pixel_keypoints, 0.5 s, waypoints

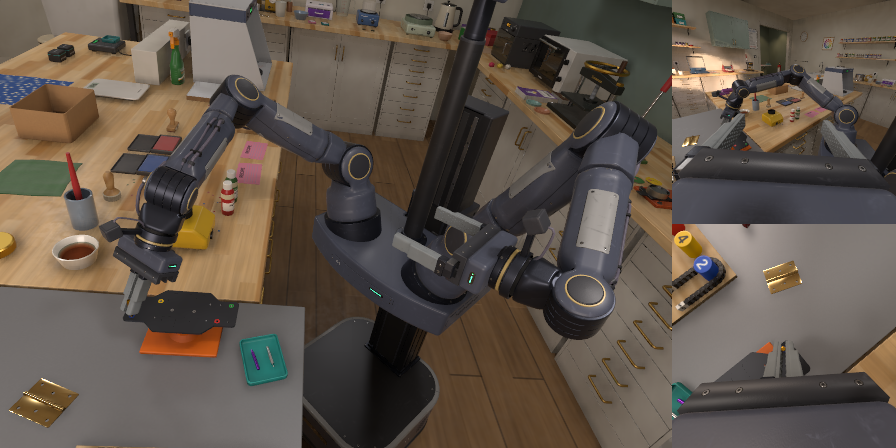R -367 146 759, -38 91 15, -84 -41 36, 5. L 132 6 640, -74 -42 52, 66 -34 67, 110. Camera 702, 14 -80 -59

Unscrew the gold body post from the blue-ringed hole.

R285523499300620509288622488 L660560500
